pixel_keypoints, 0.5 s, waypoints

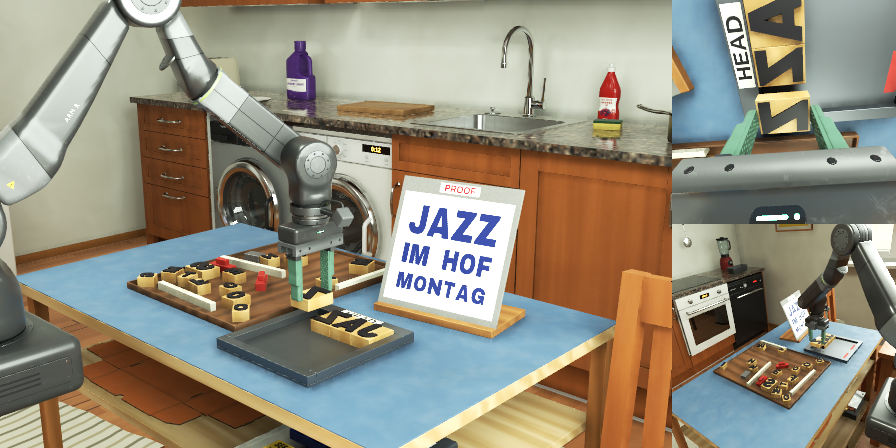R -42 112 1428, 1 97 25, -71 19 -68, 59. Base. Camera 530, -1 -97 -25

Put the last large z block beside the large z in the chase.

R475507501491599500460614502 B500500500
